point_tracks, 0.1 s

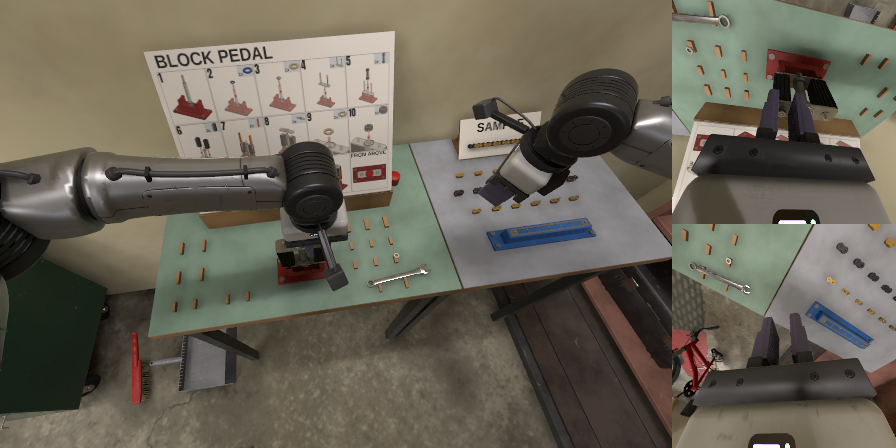R 267 -57 495, -13 39 91, 64 -66 38, 17. L -32 34 514, 0 50 87, -99 13 -7, 16. Base. Head -8 60. Camera 604, 0 -50 -87
0: (552.3, 143.0, 0.386)
1: (489.9, 195.9, 0.488)
2: (499.6, 182.1, 0.502)
10: (311.7, 204.9, 0.410)
11: (306.2, 244.2, 0.513)
12: (326.5, 241.5, 0.515)
base: (0.000, 0.000, 0.000)
head: (-0.144, 1.049)

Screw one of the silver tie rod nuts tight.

0: (552.4, 142.9, 0.386)
1: (489.9, 195.8, 0.488)
2: (499.7, 182.0, 0.502)
10: (311.9, 204.9, 0.410)
11: (305.8, 244.3, 0.513)
12: (327.2, 241.4, 0.515)
